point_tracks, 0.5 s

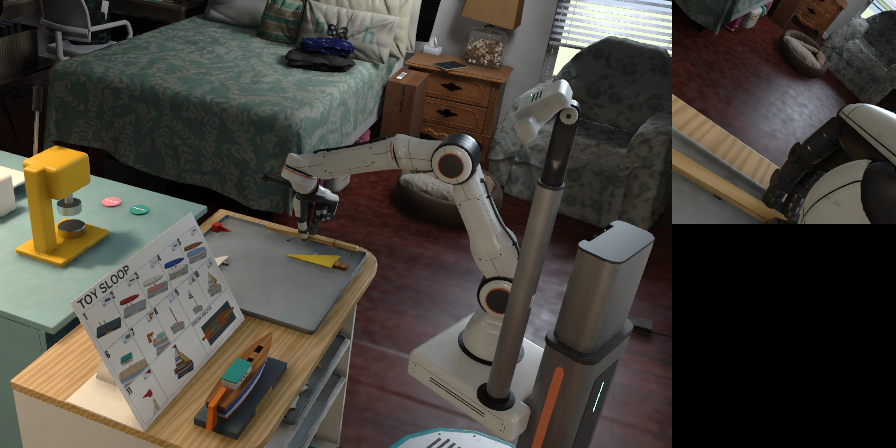R -85 23 2060, -8 87 48, 36 -42 83, 7, tips 22 51 177, 34 79 178, 9 80 178, -15 61 79, -31 59 72. Base. Camera 1070, 9 -87 -48
0: (308.7, 194.3, 2.003)
1: (304.1, 232.8, 2.049)
2: (307.8, 228.8, 2.072)
3: (0.022, 0.051, 0.177)
4: (0.034, 0.079, 0.178)
5: (0.009, 0.080, 0.178)
6: (-0.015, 0.061, 0.079)
7: (-0.031, 0.059, 0.072)
base: (0.000, 0.000, 0.000)

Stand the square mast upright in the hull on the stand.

0: (310.9, 194.9, 1.956)
1: (303.0, 232.6, 2.009)
2: (305.8, 229.5, 2.026)
3: (0.022, 0.063, 0.173)
4: (0.033, 0.074, 0.176)
5: (0.008, 0.074, 0.175)
6: (-0.015, 0.062, 0.079)
